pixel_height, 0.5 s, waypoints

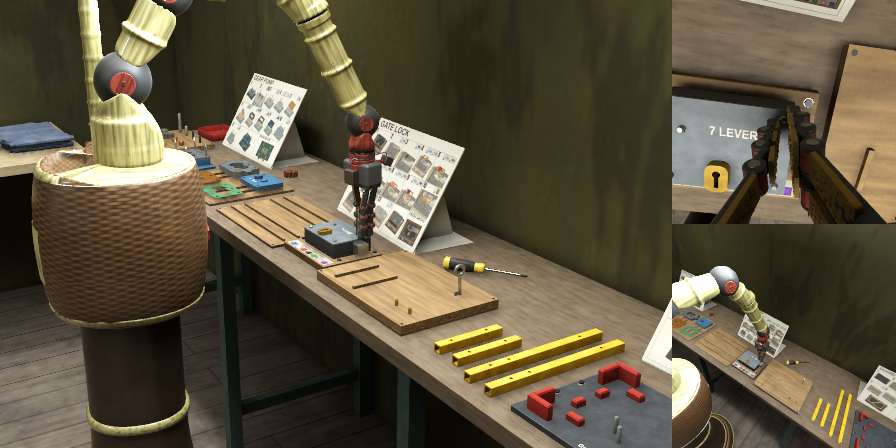R 60 731 2051, 0 100 0, 65 0 -76, 7. Base. Camera 801, 0 33 94, 100 1 0

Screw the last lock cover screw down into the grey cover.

R362229070500492500515 B500499500
